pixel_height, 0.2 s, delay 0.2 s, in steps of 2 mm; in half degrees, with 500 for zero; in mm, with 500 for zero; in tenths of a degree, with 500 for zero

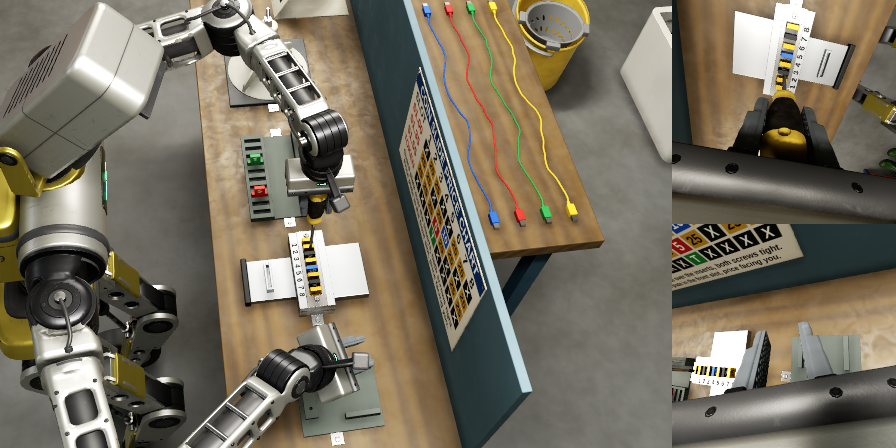R 132 1148 466, 61 65 45, 38 25 -89, 30. L 52 1112 725, -1 100 0, -99 -1 -14, 33. Base. Camera 2166, 7 85 53, 100 -8 0

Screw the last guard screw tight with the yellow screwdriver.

R360352509 L318218527501405499467 B500500500
